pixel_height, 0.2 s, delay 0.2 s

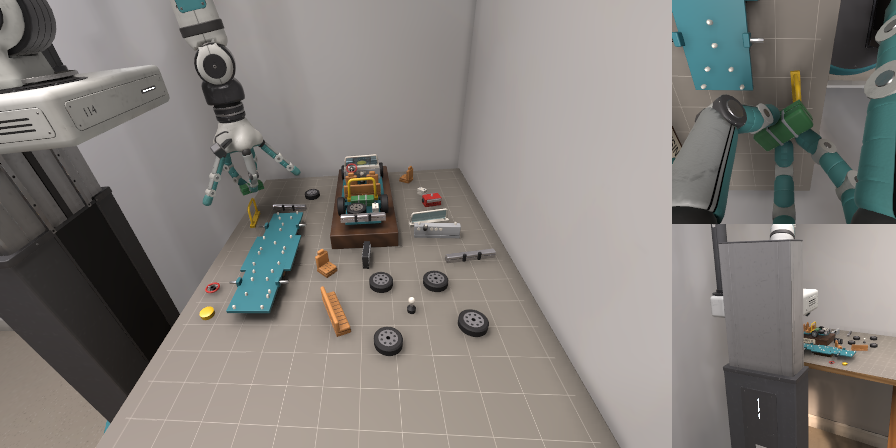R -234 297 661, 0 100 1, -52 -1 85, 22, tips 0 -20 146, 105 -34 136, 11 15 146, -11 15 146, -105 -34 136. Base. Camera 406, -6 55 84, 99 11 0

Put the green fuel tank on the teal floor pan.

R249186115500560500485t500503499i501500500m499497499r501497499l500500500 B500500500
